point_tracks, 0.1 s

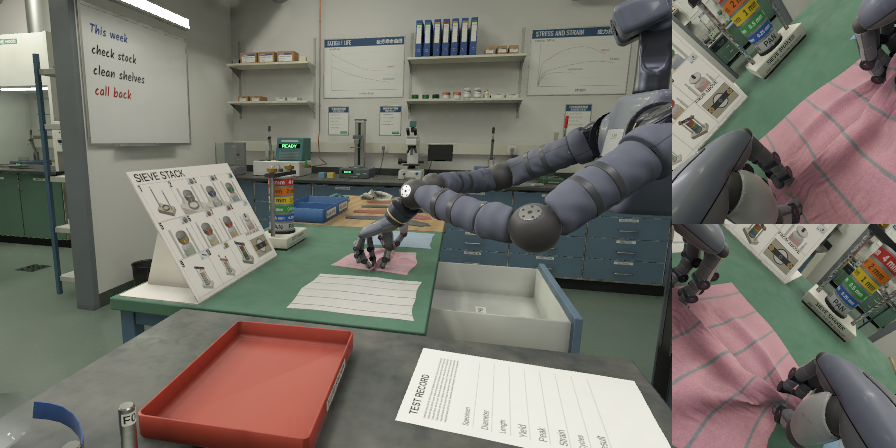R 171 72 1387, -5 98 18, -99 -7 11, 0, tips 19 48 120, 23 61 126, 4 56 125, -13 52 122, -28 54 109. L 102 102 1215, -4 98 20, 86 14 -50, 15, tips 15 -24 124, 21 -50 125, 4 -59 125, -12 -48 122, -28 -71 109. Base. Camera 1150, 1 -98 -18
0: (394.6, 207.6, 1.365)
1: (395.0, 247.1, 1.385)
2: (388.3, 246.6, 1.388)
3: (0.019, 0.048, 0.120)
4: (0.023, 0.061, 0.126)
5: (0.004, 0.056, 0.125)
6: (-0.013, 0.052, 0.122)
7: (-0.028, 0.054, 0.109)
10: (376.1, 217.1, 1.191)
11: (379.5, 262.8, 1.206)
12: (367.6, 260.4, 1.223)
13: (0.015, -0.024, 0.124)
14: (0.021, -0.050, 0.125)
15: (0.004, -0.059, 0.125)
16: (-0.012, -0.048, 0.122)
17: (-0.028, -0.071, 0.109)
base: (0.000, 0.000, 0.000)

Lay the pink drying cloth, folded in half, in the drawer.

0: (394.0, 210.1, 1.365)
1: (394.8, 249.5, 1.385)
2: (388.2, 249.1, 1.388)
3: (0.019, 0.067, 0.109)
4: (0.020, 0.040, 0.117)
5: (0.004, 0.048, 0.121)
6: (-0.013, 0.051, 0.122)
10: (375.7, 218.4, 1.190)
11: (378.9, 264.0, 1.206)
12: (367.4, 261.7, 1.223)
13: (0.015, -0.026, 0.124)
14: (0.021, -0.056, 0.125)
15: (0.004, -0.064, 0.125)
16: (-0.013, -0.059, 0.123)
17: (-0.028, -0.070, 0.110)
